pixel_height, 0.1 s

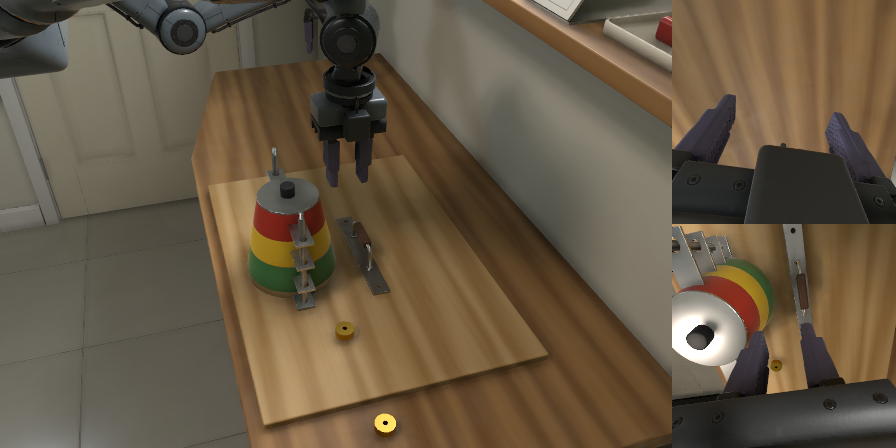R 17 491 759, -1 100 0, 96 1 28, 34. L -8 554 1394, 0 100 0, 99 0 -11, 94. Base. Camera 673, 0 61 79, 100 0 0

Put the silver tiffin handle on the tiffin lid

R357192139500499499500 L331046119 B500500500
